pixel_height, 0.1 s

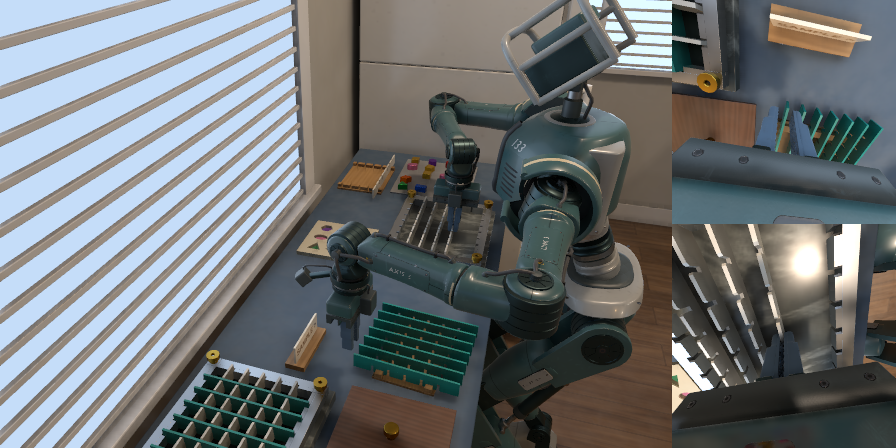R 294 754 1263, 0 100 0, 95 0 -31, 3. L 17 720 803, 0 100 0, 39 0 92, 17. Base. Camera 799, -1 51 86, 100 1 0

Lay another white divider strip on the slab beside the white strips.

R452225046500500500511 L349337079
